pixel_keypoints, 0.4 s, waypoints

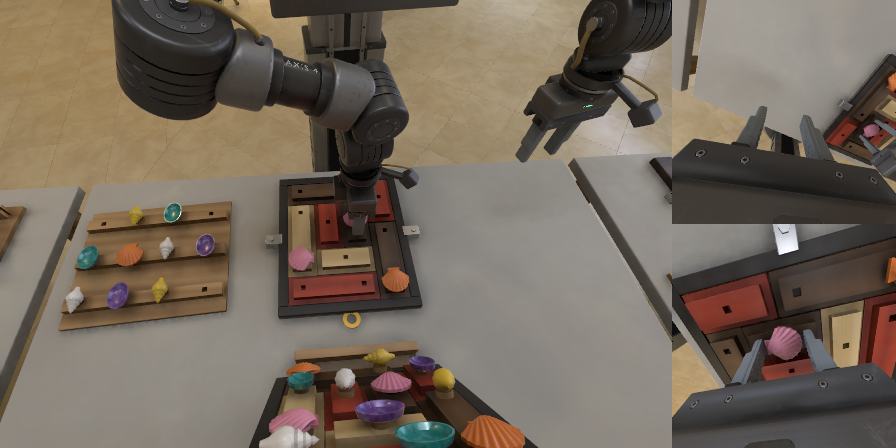R 40 -15 692, -1 54 84, 8 84 -54, 53. L 342 -126 577, -1 54 84, -95 27 -18, 47. Camera 1393, 1 -54 -84

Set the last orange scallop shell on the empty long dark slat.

R523426493517465492521506496 L743295500
